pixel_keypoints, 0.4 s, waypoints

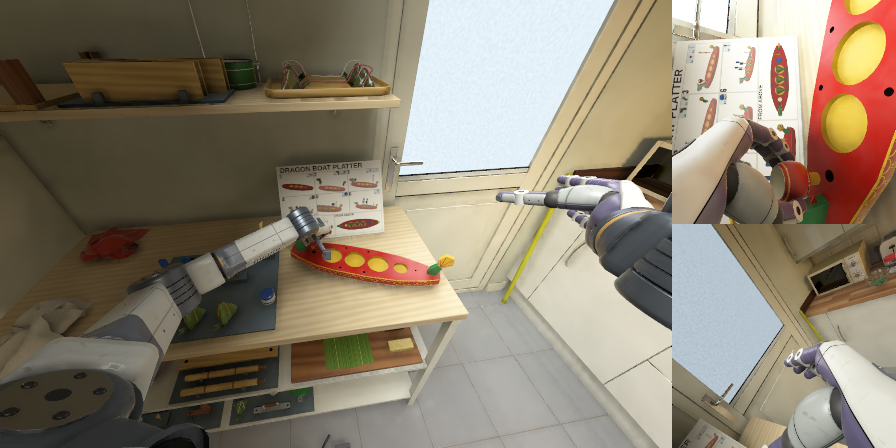R 299 -50 362, -29 -29 91, 95 -20 24, 96, tips 15 -12 123, 21 106 124, 4 106 125, -13 107 122, -28 104 102. L -80 52 851, -38 44 81, -70 44 -56, 36, tips 16 -20 124, 24 -71 126, 6 -70 125, -10 -43 56, -22 -42 51. Base. Head 24 38. Camera 672, 0 -79 -62

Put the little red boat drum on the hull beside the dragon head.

R818476499 L488500505472528509480519499t501488498i499507499m500505499r500500500l500500500 B500500500
